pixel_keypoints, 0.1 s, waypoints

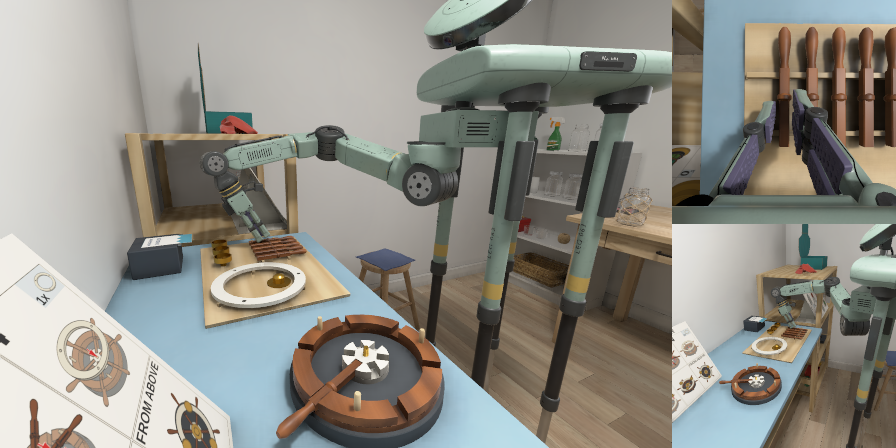R -237 28 963, 42 80 43, 41 25 -88, 18. Base. Camera 1144, 0 -96 -28

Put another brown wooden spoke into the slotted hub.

R403469501423513502425519503 B500500500
